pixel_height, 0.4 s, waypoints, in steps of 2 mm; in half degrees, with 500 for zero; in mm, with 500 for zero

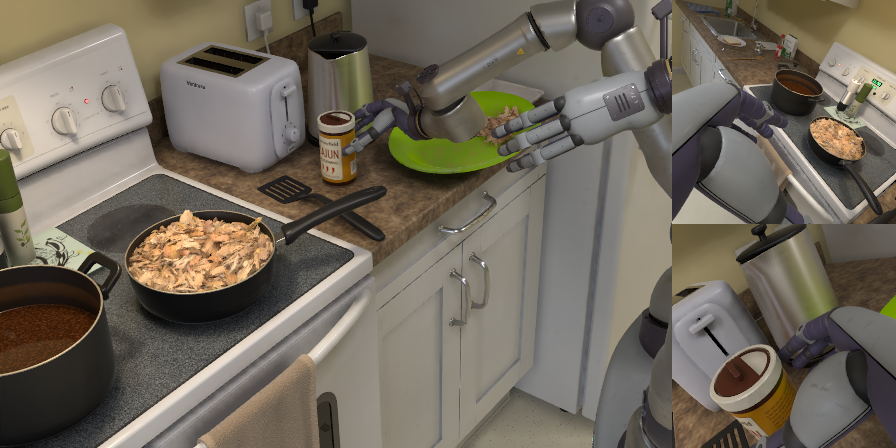R -17 831 1635, -86 50 7, 8 0 100, 88, tips 16 -1 137, 27 102 138, 5 105 138, -16 103 134. L 231 562 1107, -43 62 66, 84 1 54, 106, tips 17 12 136, 28 -115 137, 5 -116 138, -18 -116 134. Camera 1836, -3 53 85, 100 5 0

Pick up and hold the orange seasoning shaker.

R335144494500500500489t500504500i500492500m500493500r500492500 L542125637
